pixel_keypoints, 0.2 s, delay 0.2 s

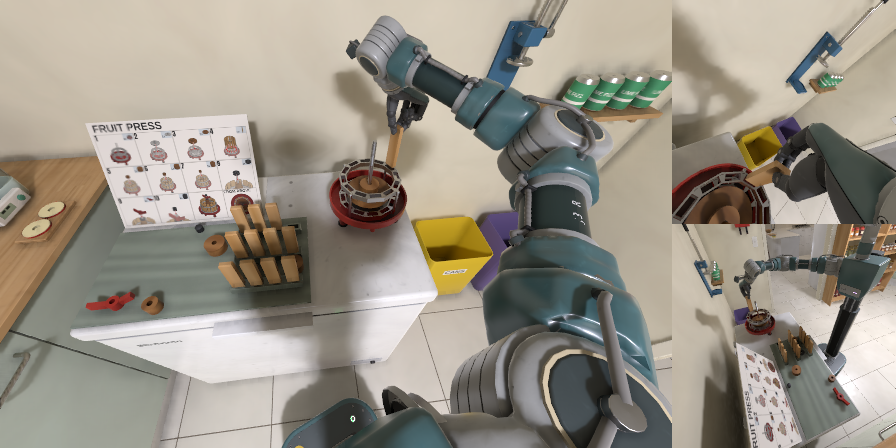R 160 -249 651, 2 64 77, 81 -47 36, 7, tips 15 34 124, 23 56 125, 7 56 125, -10 40 62, -21 38 55. Base. Camera 614, 0 -63 -77

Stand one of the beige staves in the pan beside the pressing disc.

R568293527557366526562363521t502517494i499493497m499491496r500500500l501500500 B500500500
